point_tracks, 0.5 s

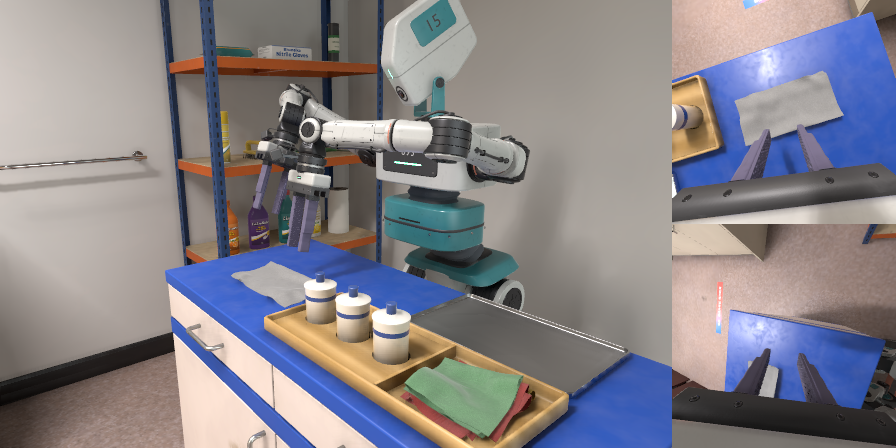R -187 -46 1327, -27 96 -1, 73 21 66, 50. L -87 46 1126, -16 98 10, -49 -17 86, 49. Base. Camera 404, -1 -97 -24
0: (277.8, 163.5, 1.328)
1: (255.3, 203.0, 1.304)
2: (276.4, 208.9, 1.350)
10: (305.5, 191.6, 1.114)
11: (291.1, 240.1, 1.155)
12: (303.8, 246.2, 1.096)
base: (0.000, 0.000, 0.000)

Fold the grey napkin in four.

0: (275.2, 161.8, 1.338)
1: (253.3, 201.4, 1.317)
2: (274.5, 206.8, 1.363)
10: (296.4, 191.1, 1.118)
11: (281.8, 239.5, 1.158)
12: (298.4, 245.6, 1.105)
